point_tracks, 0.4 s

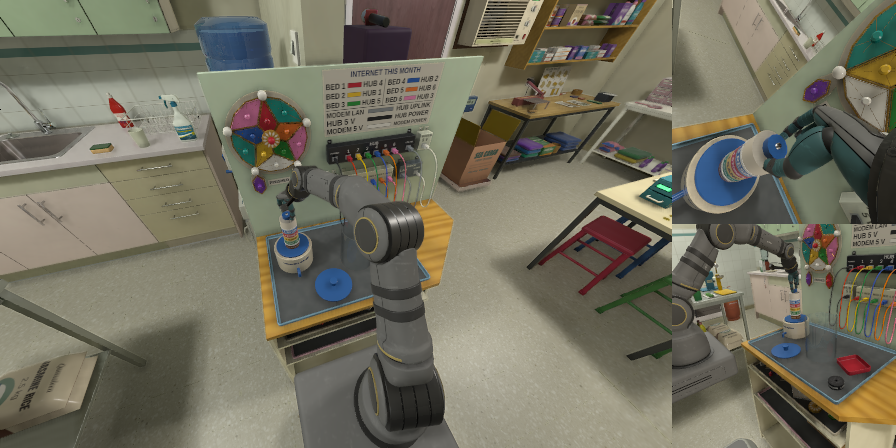R -166 -34 767, -2 71 70, -71 -51 49, 21, tips 13 17 104, 14 62 106, 5 38 53. Base. Head -18 44. Camera 765, 0 -72 -69
0: (281.5, 183.8, 0.683)
1: (290.2, 216.0, 0.757)
2: (283.1, 210.2, 0.777)
3: (0.013, 0.017, 0.104)
4: (0.014, 0.062, 0.106)
5: (0.005, 0.038, 0.053)
base: (0.000, 0.000, 0.000)
head: (-0.315, 0.768)

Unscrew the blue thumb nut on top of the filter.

0: (279.2, 183.8, 0.677)
1: (283.2, 216.9, 0.749)
2: (287.5, 208.3, 0.778)
3: (0.012, 0.016, 0.104)
4: (0.012, 0.064, 0.106)
5: (0.005, 0.037, 0.063)
head: (-0.313, 0.768)
